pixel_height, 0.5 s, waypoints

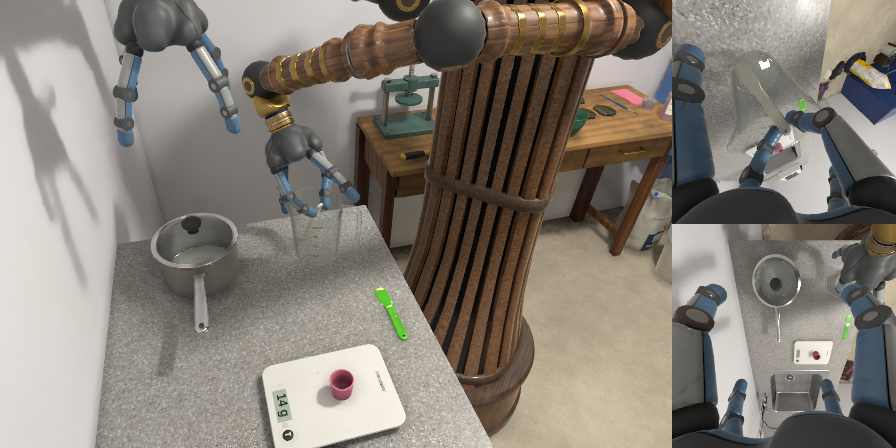R -251 356 748, 0 100 0, 87 0 -50, 195, tips 0 -110 179, 109 0 179, 0 109 179, -109 0 179. L -37 646 873, 40 83 -39, 71 0 71, 15, tips 0 17 179, 131 0 169, 0 -18 180, -131 0 169. Camera 783, 0 62 78, 100 0 0

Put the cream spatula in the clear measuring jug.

R178106427500500500500 L317205137500500500508t500504500i500500500m500495500r501500500
